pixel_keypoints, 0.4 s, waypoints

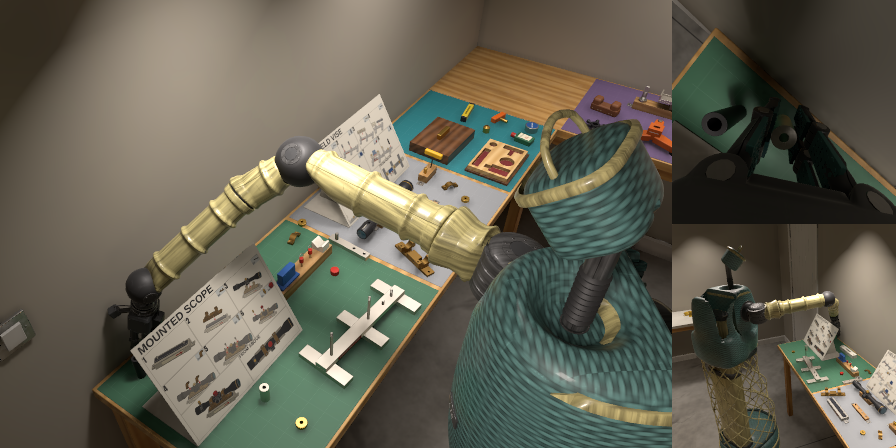R -512 309 1585, -23 69 68, 15 -66 73, 22. Base. Camera 1347, 1 -75 -66

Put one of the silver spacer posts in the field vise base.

R297575429296625438299616428 B500500500
